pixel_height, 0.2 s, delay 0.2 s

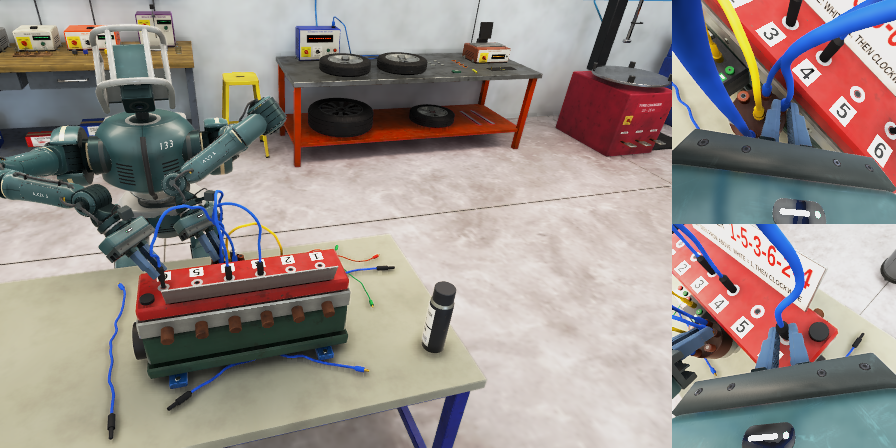R -375 681 827, 67 69 -29, -37 -4 -93, 14. L -270 730 959, 55 70 -46, -61 -5 -79, 11. Base. Camera 954, 3 54 84, 100 -5 0

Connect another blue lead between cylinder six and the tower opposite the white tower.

R157273263501500501486 L217256217501500501489 B500500500
